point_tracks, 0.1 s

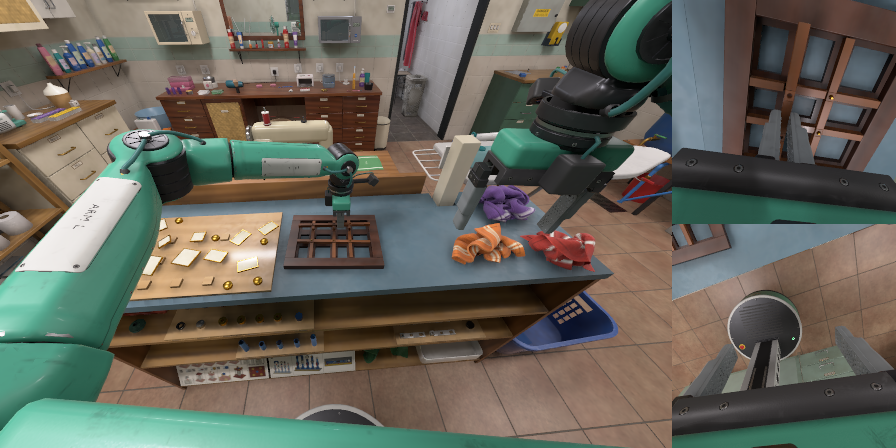R 239 -4 317, 0 73 69, 100 4 -5, 110. L 14 -5 702, 1 73 68, 2 68 -73, 8. Base. Camera 531, 0 -72 -69
0: (562.9, 136.1, 0.234)
1: (456.6, 218.3, 0.320)
2: (551.5, 222.2, 0.314)
10: (339.9, 189.6, 0.620)
11: (339.7, 224.6, 0.692)
12: (339.4, 218.4, 0.712)
base: (0.000, 0.000, 0.000)

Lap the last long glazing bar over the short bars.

0: (562.9, 136.1, 0.235)
1: (456.6, 218.3, 0.320)
2: (551.5, 222.2, 0.314)
10: (340.4, 190.0, 0.620)
11: (340.0, 223.9, 0.695)
12: (339.8, 219.5, 0.710)
